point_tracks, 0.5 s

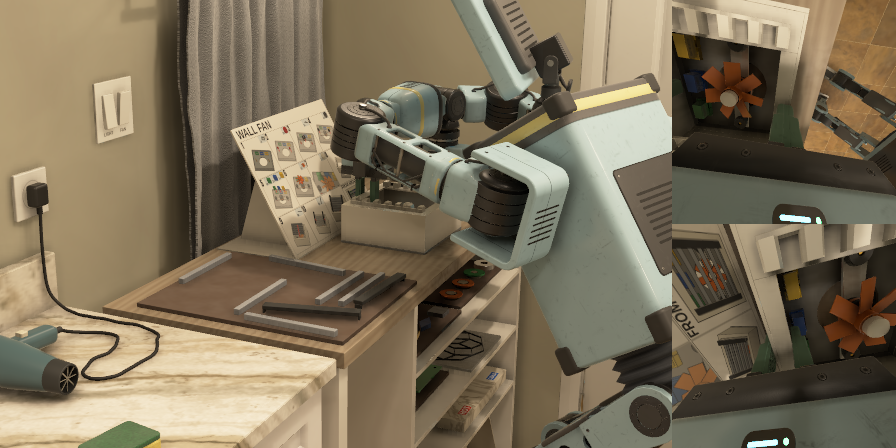R 70 -42 2429, -1 96 29, 89 14 -43, 20. L 232 -57 2340, 1 96 29, 85 15 -50, 0. Base. Camera 706, 0 -96 -28
0: (366.9, 153.0, 2.394)
1: (358.0, 203.5, 2.438)
2: (374.1, 205.8, 2.420)
10: (442.3, 143.2, 2.306)
11: (445.2, 197.6, 2.335)
12: (436.9, 196.4, 2.345)
base: (0.000, 0.000, 0.000)

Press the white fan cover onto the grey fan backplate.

0: (366.4, 154.3, 2.395)
1: (355.0, 204.4, 2.442)
2: (376.9, 207.4, 2.418)
10: (441.7, 138.8, 2.303)
11: (444.9, 193.3, 2.332)
12: (436.5, 192.2, 2.342)
